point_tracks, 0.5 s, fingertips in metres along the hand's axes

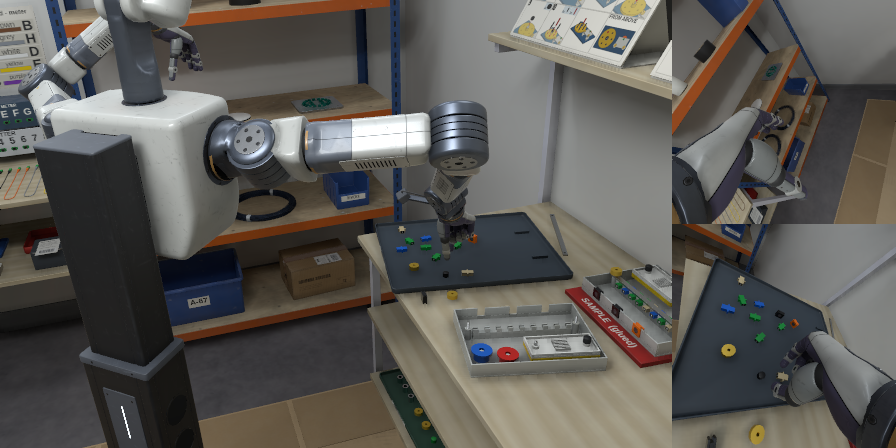R 272 63 1499, 6 90 43, 39 -42 82, 14, tips 15 26 124, 15 67 125, 6 43 74, -10 40 66, -21 39 59. L -406 -413 1688, 6 90 44, -41 42 -81, 96, tips 15 12 123, 21 -106 124, 4 -106 125, -13 -107 122, -28 -104 102. Base. Camera 814, -6 -90 -44
0: (449.0, 203.7, 1.447)
1: (446.6, 252.6, 1.485)
2: (449.9, 246.1, 1.513)
3 thumb: (0.015, 0.026, 0.124)
4 index: (0.015, 0.067, 0.125)
5 middle: (0.006, 0.043, 0.074)
6 ring: (-0.010, 0.040, 0.066)
7 little: (-0.021, 0.039, 0.059)
10: (177.2, 24.3, 1.635)
11: (171.3, 75.2, 1.641)
12: (197.4, 65.6, 1.735)
13 thumb: (0.015, 0.012, 0.123)
14 index: (0.021, -0.106, 0.124)
15 middle: (0.004, -0.106, 0.125)
16 ring: (-0.013, -0.107, 0.122)
17 little: (-0.028, -0.104, 0.102)
base: (0.000, 0.000, 0.000)

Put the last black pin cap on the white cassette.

0: (445.2, 216.8, 1.472)
1: (442.8, 264.4, 1.511)
2: (446.2, 257.8, 1.539)
3 thumb: (0.016, 0.026, 0.124)
4 index: (0.015, 0.067, 0.126)
6 ring: (-0.010, 0.041, 0.065)
10: (177.3, 24.4, 1.636)
11: (171.4, 75.4, 1.642)
12: (197.5, 65.7, 1.736)
